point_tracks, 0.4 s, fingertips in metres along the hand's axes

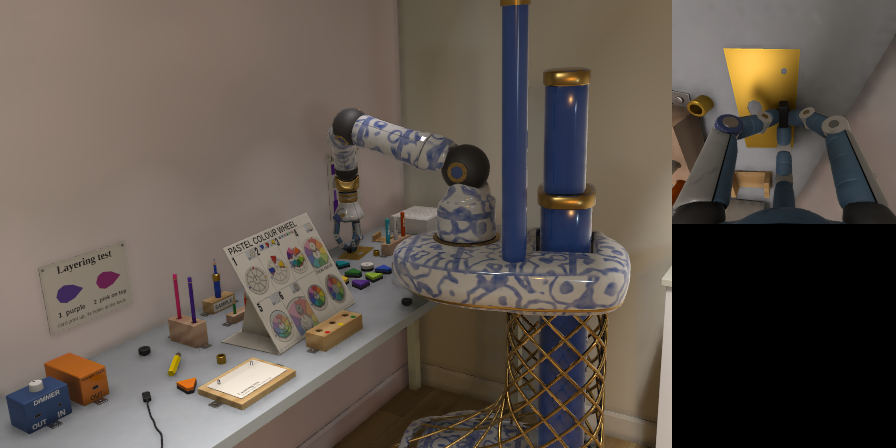R 47 72 2160, 6 97 25, -58 -17 79, 8, tips 0 -13 145, 10 6 144, -9 5 144. Base. Camera 644, -6 -96 -26
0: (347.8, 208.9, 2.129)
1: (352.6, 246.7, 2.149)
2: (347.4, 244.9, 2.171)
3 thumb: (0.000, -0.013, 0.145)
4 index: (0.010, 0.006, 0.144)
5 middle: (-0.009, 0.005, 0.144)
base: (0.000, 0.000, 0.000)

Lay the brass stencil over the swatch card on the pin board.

0: (347.2, 198.9, 2.120)
1: (351.3, 236.7, 2.142)
2: (347.5, 235.5, 2.158)
3 thumb: (0.000, 0.001, 0.138)
4 index: (-0.007, -0.005, 0.133)
5 middle: (0.007, -0.004, 0.134)
